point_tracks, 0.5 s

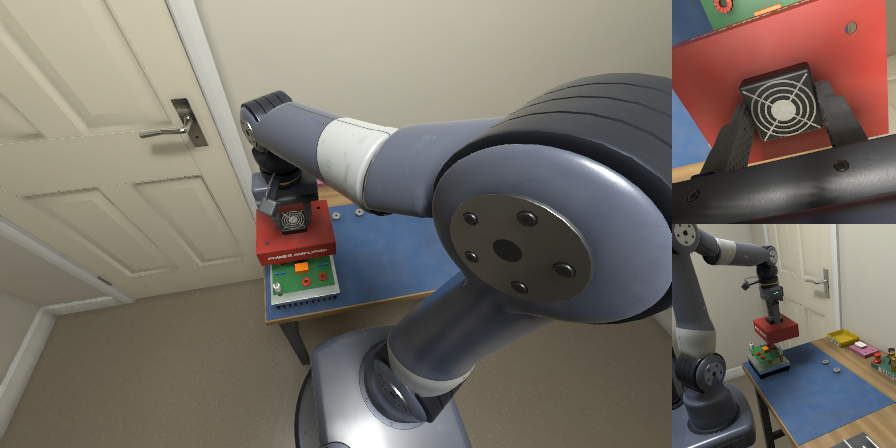R -90 -9 547, 0 60 80, -98 15 -11, 51. Base. Camera 624, 0 -60 -80
0: (282.7, 176.2, 0.451)
1: (309.0, 216.4, 0.550)
2: (275.0, 221.4, 0.543)
base: (0.000, 0.000, 0.000)

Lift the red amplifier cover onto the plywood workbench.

0: (284.2, 169.0, 0.553)
1: (304.4, 204.1, 0.653)
2: (279.4, 207.7, 0.646)
